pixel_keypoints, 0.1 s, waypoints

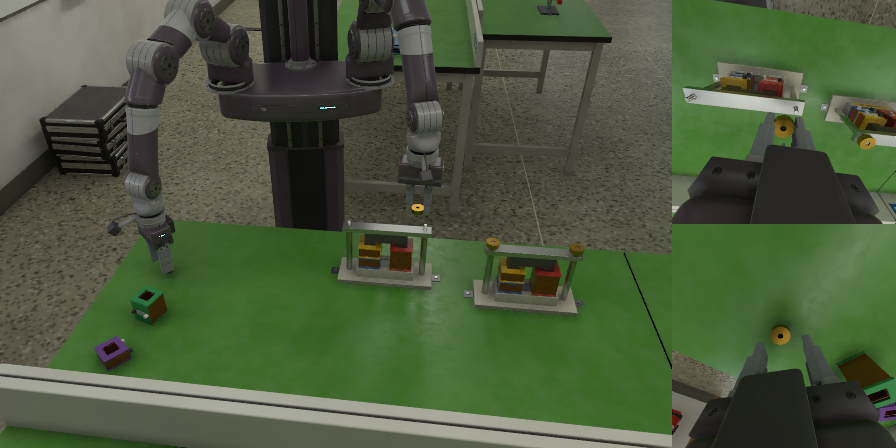R -436 94 1457, 2 82 57, 62 44 -65, 52. L 188 -38 1332, 2 82 58, 98 11 -18, 27. Base. Camera 948, -2 -82 -58

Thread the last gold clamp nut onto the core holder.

R317496500320544500332565500 L591409499597479499579476498 B500500500
